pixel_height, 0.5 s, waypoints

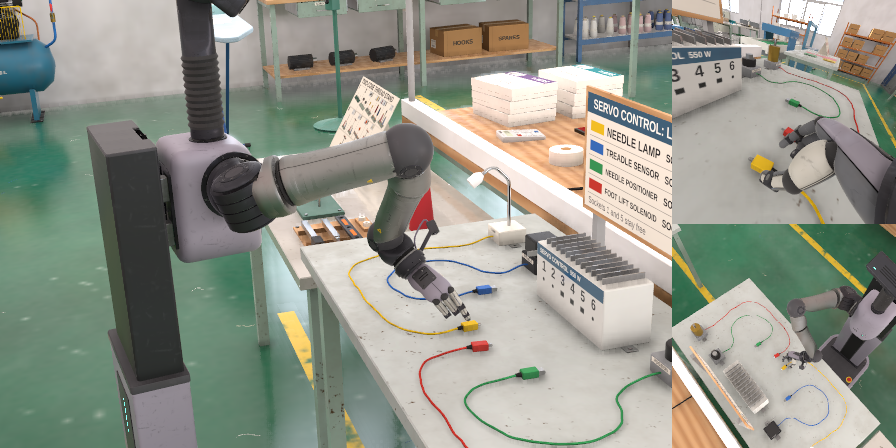R 194 776 1650, 55 82 17, 30 0 -95, 24, tips 13 14 105, 13 65 106, 5 36 62, -8 34 56. Base. Camera 820, -2 34 94, 100 6 0

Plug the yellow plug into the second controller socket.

R467324011500500500489t500508500i500491500m500500499r500500500 B500500500
